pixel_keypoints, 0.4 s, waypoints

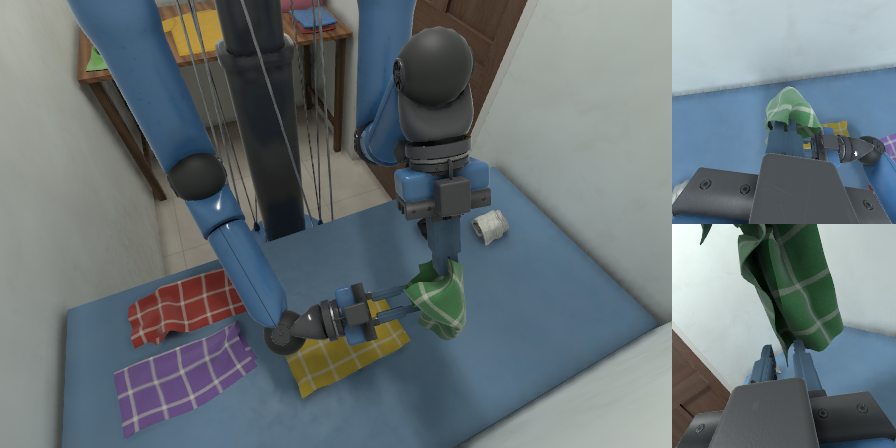R 128 129 571, 96 -26 1, 26 94 -21, 24. L 137 48 413, 17 92 34, -98 18 1, 2. Base. Camera 1444, 2 -61 -79

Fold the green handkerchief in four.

R511633500573587500581625500 L601416500601556500614553500 B500500500
